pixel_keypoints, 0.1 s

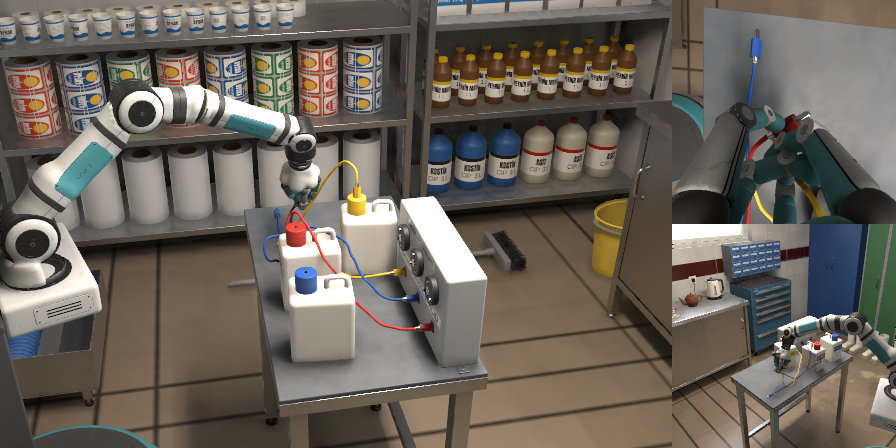R -98 -63 2072, -5 61 79, 78 52 -35, 12, tips 0 -12 141, -15 4 116, 8 12 152, -7 14 151, 21 8 90. Base. Camera 1071, -1 -87 -49

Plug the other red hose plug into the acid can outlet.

R462424477461457482465465483t500508495i498503496m493488494r502493497l499499503 B500500500
